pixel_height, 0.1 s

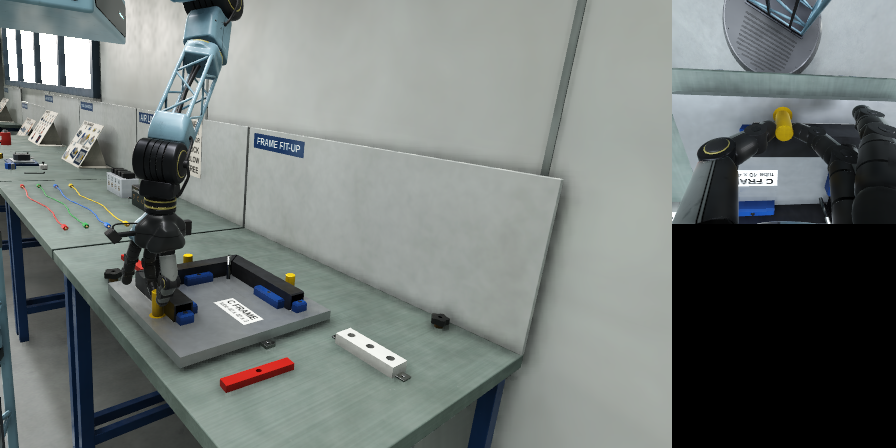R -335 397 862, -4 100 4, -68 -5 73, 17, tips 0 -21 175, 30 98 176, 0 19 176, -30 98 175. Camera 481, 2 24 97, 99 -10 0

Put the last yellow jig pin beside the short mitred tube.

R157291084500500500486t500506498i500500500m500492497r500500500
